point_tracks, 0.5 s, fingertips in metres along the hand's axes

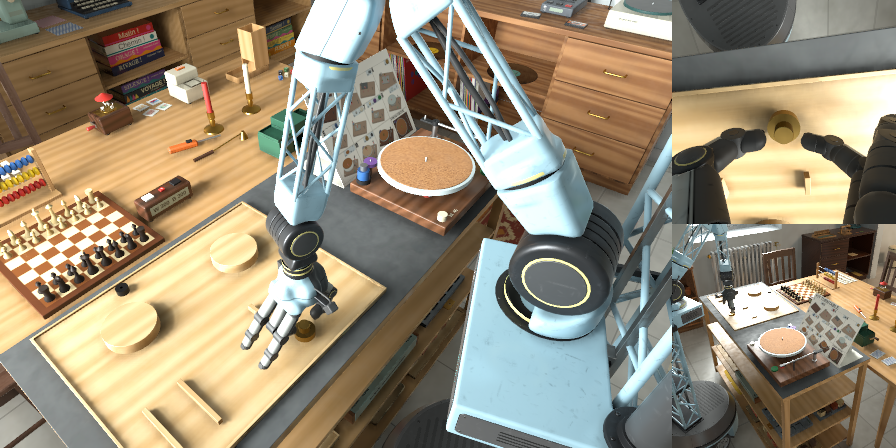R -70 216 1023, 1 74 67, -75 45 -48, 42, tips 0 -34 158, 30 122 159, 0 31 160, -30 125 156. Base. Camera 1709, -1 -74 -67
0: (299.1, 286.7, 0.942)
1: (313.7, 314.9, 1.037)
2: (291.4, 330.5, 1.008)
3 thumb: (0.000, -0.034, 0.158)
4 index: (0.030, 0.122, 0.159)
5 middle: (0.000, 0.031, 0.160)
6 ring: (-0.030, 0.125, 0.156)
base: (0.000, 0.000, 0.000)

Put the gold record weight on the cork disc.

0: (299.8, 290.8, 0.950)
1: (314.2, 318.5, 1.045)
2: (292.1, 334.1, 1.015)
3 thumb: (0.000, -0.033, 0.158)
4 index: (0.030, 0.126, 0.156)
